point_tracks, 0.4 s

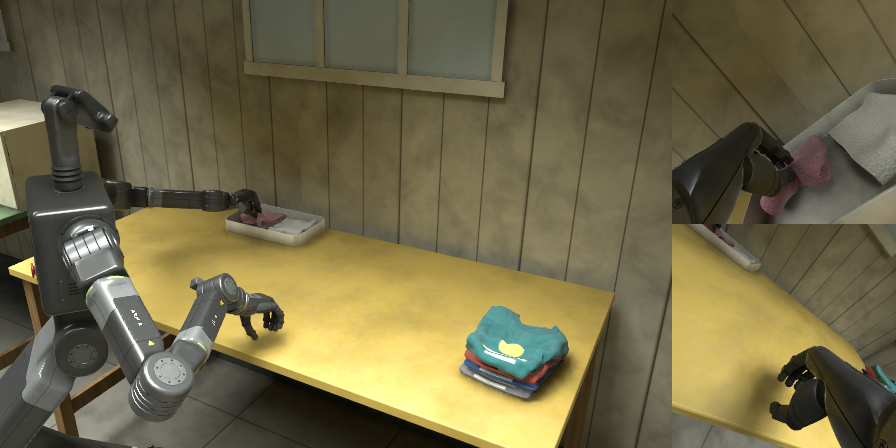R -186 263 1578, 12 85 51, 61 -47 64, 30, tips 15 24 125, 21 69 126, 4 69 125, -12 70 121, -27 72 109. L -284 -41 2274, 32 59 74, -46 78 -42, 2, tips 15 -36 125, 22 -53 126, 4 -53 128, -13 -47 122, -28 -49 110. Base. Camera 905, -2 -92 -39
0: (250.9, 290.3, 1.516)
1: (253.1, 334.6, 1.562)
2: (266.9, 322.9, 1.594)
3: (0.015, 0.024, 0.125)
4: (0.021, 0.069, 0.126)
5: (0.004, 0.069, 0.125)
6: (-0.012, 0.070, 0.121)
7: (-0.027, 0.072, 0.109)
10: (241.1, 190.7, 2.185)
11: (254.0, 214.1, 2.269)
12: (257.2, 209.3, 2.279)
13: (0.015, -0.036, 0.125)
14: (0.022, -0.053, 0.126)
15: (0.004, -0.053, 0.128)
16: (-0.013, -0.047, 0.122)
17: (-0.028, -0.049, 0.110)
base: (0.000, 0.000, 0.000)

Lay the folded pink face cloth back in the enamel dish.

0: (251.0, 290.3, 1.516)
1: (253.2, 334.5, 1.562)
2: (266.9, 322.9, 1.594)
3: (0.015, 0.025, 0.124)
7: (-0.027, 0.071, 0.109)
10: (241.3, 192.4, 2.187)
11: (254.2, 215.5, 2.272)
12: (257.1, 211.1, 2.280)
13: (0.021, -0.079, 0.100)
14: (0.018, -0.027, 0.113)
15: (0.005, -0.035, 0.118)
17: (-0.027, -0.050, 0.110)
